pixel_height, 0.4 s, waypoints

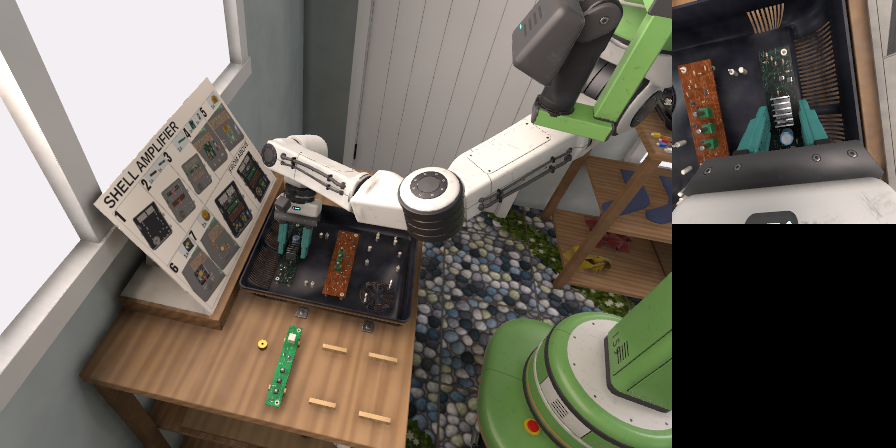R -48 749 627, -9 89 -44, -98 0 20, 41. Base. Camera 778, 5 72 69, 100 -7 0

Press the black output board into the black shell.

R292251018499500500489 B500500500
